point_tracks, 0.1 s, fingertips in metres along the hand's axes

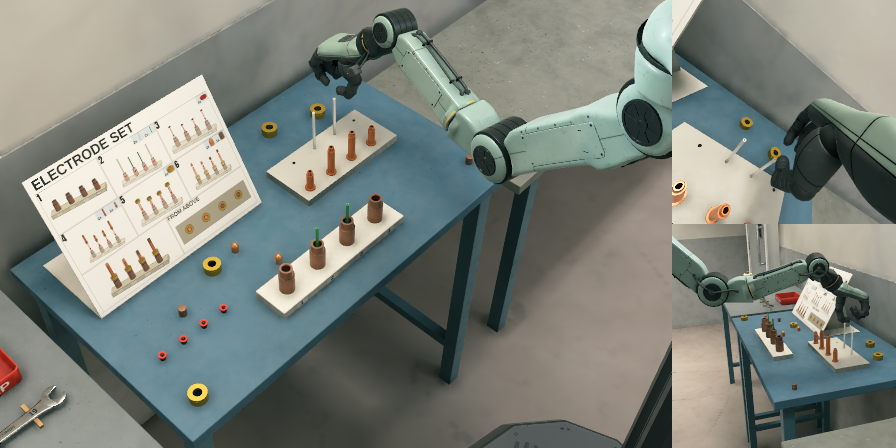R -5 -293 1974, -7 63 78, -73 -57 39, 10, tips 22 36 129, 24 77 130, 8 52 89, -14 49 79. Base. Camera 1402, 0 -68 -74
0: (336.7, 45.1, 1.881)
1: (337.7, 91.6, 1.969)
2: (327.8, 84.6, 1.980)
3 thumb: (0.022, 0.036, 0.129)
4 index: (0.024, 0.077, 0.130)
5 middle: (0.008, 0.052, 0.089)
6 ring: (-0.014, 0.049, 0.079)
base: (0.000, 0.000, 0.000)

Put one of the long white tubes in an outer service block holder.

0: (336.7, 47.5, 1.886)
1: (337.6, 93.7, 1.973)
2: (327.9, 86.8, 1.985)
4 index: (0.023, 0.077, 0.130)
